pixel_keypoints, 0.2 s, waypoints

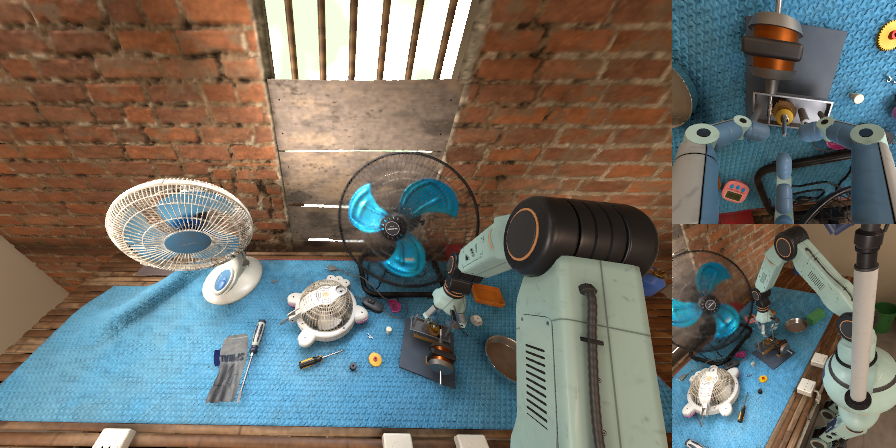R 349 319 755, 0 80 60, -73 -41 55, 35, tips 0 -26 133, 22 13 133, -22 13 133. Base. Camera 1569, 0 -80 -60

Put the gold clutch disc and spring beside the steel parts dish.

R610613517607650520594638512t500500500i500500500m500500500
